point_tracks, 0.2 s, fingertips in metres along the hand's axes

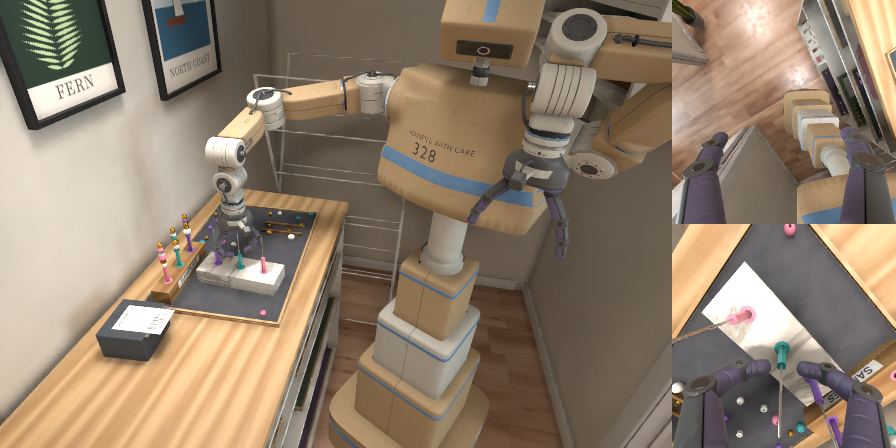R -270 86 1155, -4 84 55, -85 26 -45, 26, tips 0 -21 130, 0 21 130. L 301 15 697, -4 84 54, -77 -37 52, 126, tips 0 75 146, 0 -74 147. Base. Camera 806, 4 -84 -54
0: (233.7, 217.6, 1.089)
1: (245.6, 251.6, 1.165)
2: (229.8, 256.4, 1.144)
3 thumb: (0.000, -0.021, 0.130)
4 index: (0.000, 0.021, 0.130)
10: (535.5, 166.5, 0.631)
11: (473.2, 216.0, 0.735)
12: (560.0, 249.3, 0.659)
13 thumb: (0.000, 0.075, 0.146)
14 index: (0.000, -0.074, 0.147)
base: (0.000, 0.000, 0.000)

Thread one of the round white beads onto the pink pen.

0: (233.7, 215.5, 1.086)
1: (245.4, 249.8, 1.162)
2: (229.9, 254.5, 1.141)
4 index: (0.000, 0.020, 0.131)
10: (535.5, 166.5, 0.631)
11: (473.1, 216.0, 0.735)
12: (559.9, 249.3, 0.659)
